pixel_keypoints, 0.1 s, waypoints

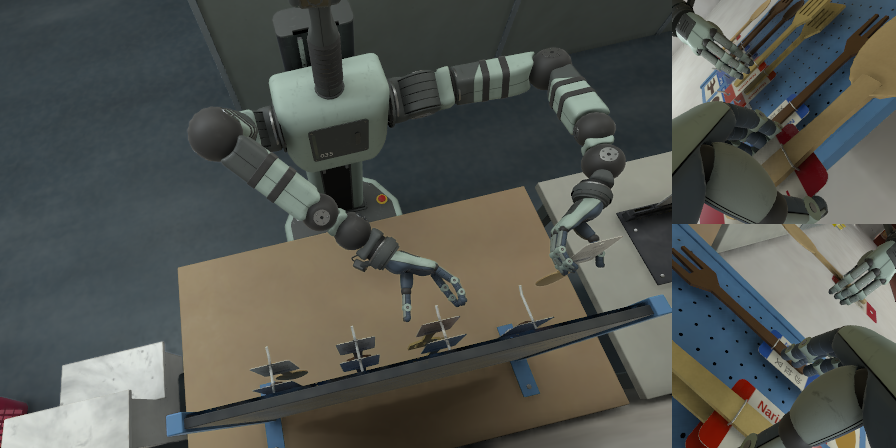R 174 151 732, 29 92 -26, 96 -28 7, 81, tips 13 -10 103, 18 85 105, 4 90 105, -11 90 102. L 443 74 732, 20 94 -28, 98 -21 -1, 45, tips 13 -10 104, 18 -71 105, 4 -64 104, -11 -66 101. Base. Camera 1044, -7 -41 -91

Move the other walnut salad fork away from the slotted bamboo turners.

R601514506599618507650594508t500500500i500503499m500500499r500500500 L721469500757556501730564500t500487499i501508500m500502500r500502500 B500500500
